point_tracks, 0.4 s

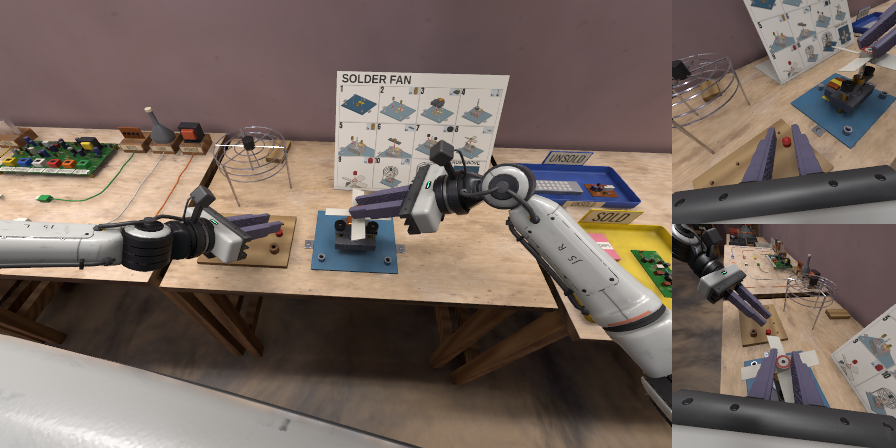R 48 -35 557, -75 7 66, 43 -70 57, 23. L -151 -2 627, 49 -13 86, 80 47 -38, 27. Base. Head 13 51. Camera 561, 0 -63 -78
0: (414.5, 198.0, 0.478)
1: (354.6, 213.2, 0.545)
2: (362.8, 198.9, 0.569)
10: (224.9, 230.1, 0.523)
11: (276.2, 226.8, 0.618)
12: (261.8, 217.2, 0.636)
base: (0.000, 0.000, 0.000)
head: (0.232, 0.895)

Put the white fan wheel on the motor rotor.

0: (413.7, 200.0, 0.482)
1: (354.9, 213.9, 0.550)
2: (362.0, 201.4, 0.572)
10: (224.9, 230.0, 0.523)
11: (276.2, 226.8, 0.618)
12: (261.8, 217.2, 0.635)
head: (0.230, 0.894)
